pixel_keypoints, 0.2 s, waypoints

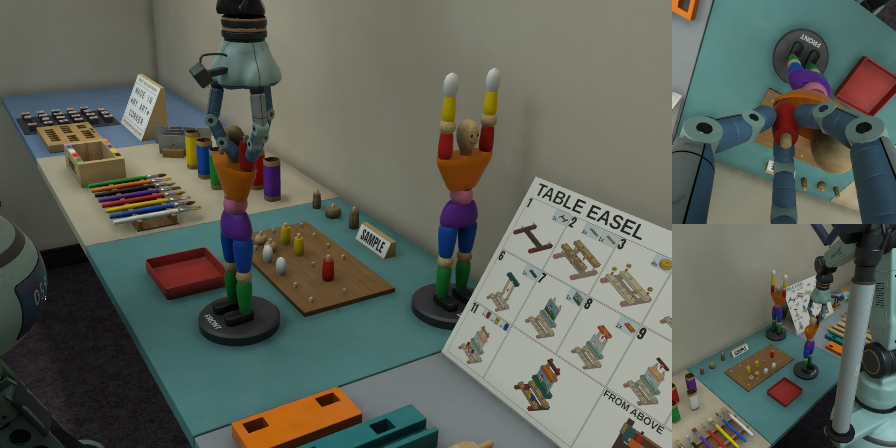R -125 -107 951, -3 92 39, -49 -35 80, 17, tips 0 -16 147, 16 9 147, -14 8 148. Base. Camera 593, 2 -92 -40

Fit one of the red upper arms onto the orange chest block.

R409257500414389507408383494t500503499i496498498m505497498 B500500500
